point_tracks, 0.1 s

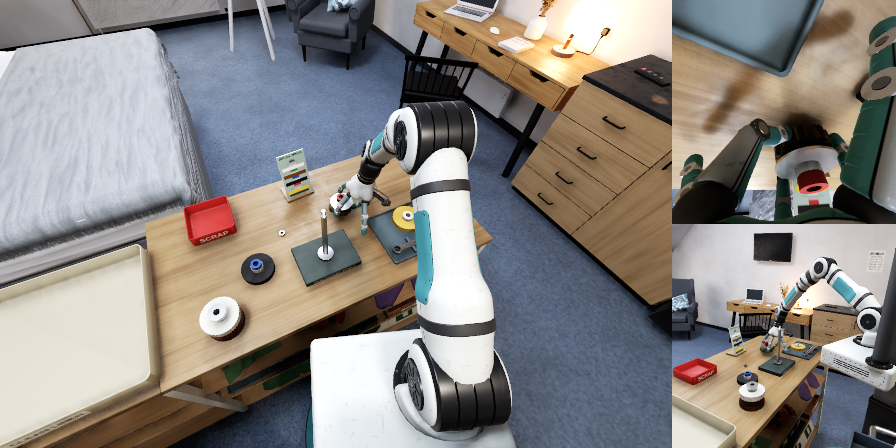R 63 -61 1025, -21 57 80, -97 -19 -13, 79, tips 0 3 140, 112 -36 129, 43 56 151, -42 55 151, -112 -36 129. Base. Head -5 54. Camera 821, 0 -59 -81
0: (362.2, 183.5, 0.930)
1: (365.7, 208.7, 1.032)
2: (339.1, 203.3, 1.019)
3: (0.000, 0.003, 0.140)
4: (0.112, -0.036, 0.129)
5: (0.043, 0.056, 0.151)
6: (-0.042, 0.055, 0.151)
7: (-0.112, -0.036, 0.129)
base: (0.000, 0.000, 0.000)
head: (-0.093, 0.940)

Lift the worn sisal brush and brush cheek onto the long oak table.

0: (362.3, 186.7, 0.945)
1: (363.5, 210.6, 1.047)
2: (341.4, 205.9, 1.036)
3: (0.000, 0.010, 0.135)
4: (0.112, -0.037, 0.129)
5: (0.033, 0.047, 0.152)
6: (-0.032, 0.047, 0.152)
7: (-0.112, -0.036, 0.130)
head: (-0.091, 0.940)
